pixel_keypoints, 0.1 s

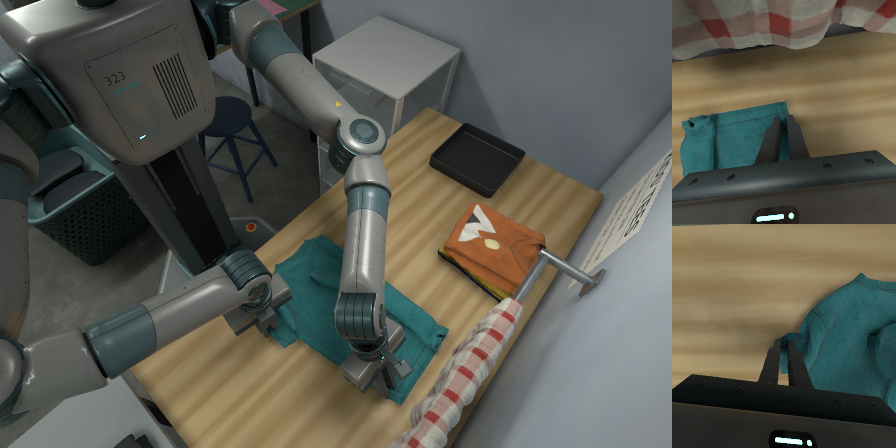R -152 236 826, 0 57 82, 79 -51 35, 13. L 106 338 752, 26 73 63, -67 61 -43, 13. Base. Camera 1608, 0 -57 -82

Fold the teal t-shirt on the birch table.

R425622506429657506439647503 L540698507547747509555732505 B500500500
